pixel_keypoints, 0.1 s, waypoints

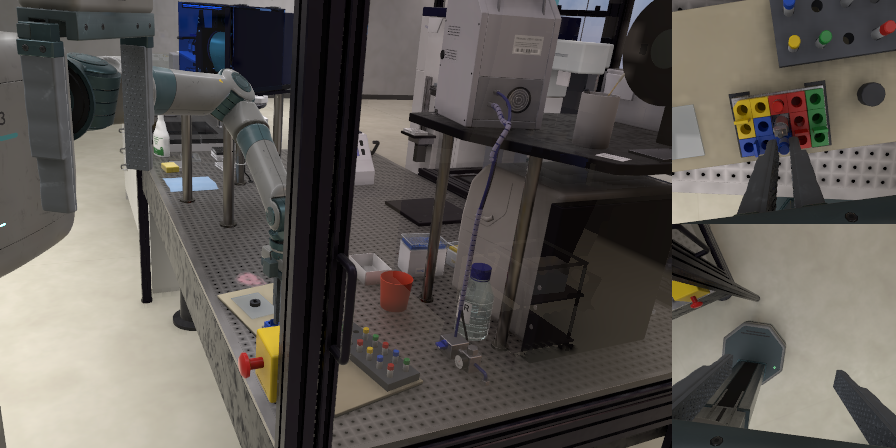R -207 -44 521, -7 94 34, -14 33 -93, 128. L -124 221 1333, -7 94 34, 57 32 -76, 14. Base. Camera 1597, 7 -94 -34

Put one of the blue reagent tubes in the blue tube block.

R260215499 L447570499450647497441636502 B501500500
